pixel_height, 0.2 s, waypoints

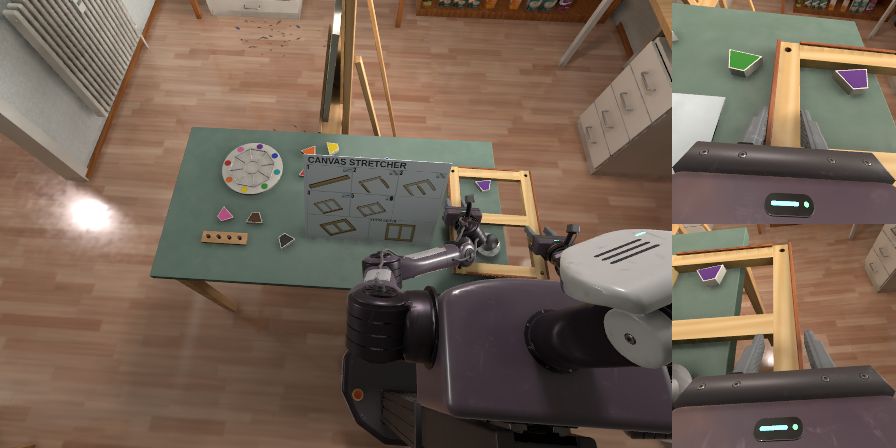R 660 1051 435, 5 62 78, 100 0 -6, 52. L 412 1073 547, 6 59 81, 100 0 -7, 40. Base. Camera 1089, 0 92 40, 100 0 0

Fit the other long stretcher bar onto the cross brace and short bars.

R535232063500472500500 L454202016500499499460 B500500500
